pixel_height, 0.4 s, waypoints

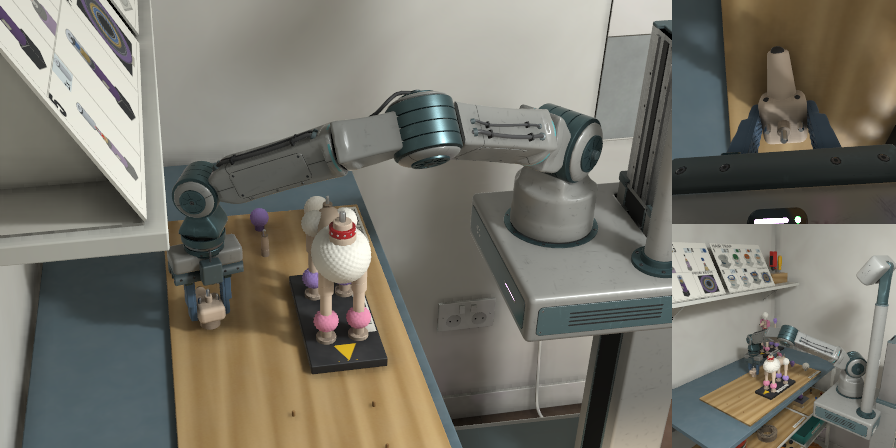R -204 992 1340, 0 100 1, 93 0 37, 43. Camera 1037, 0 53 85, 100 0 0

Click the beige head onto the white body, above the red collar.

R212270121500535500490
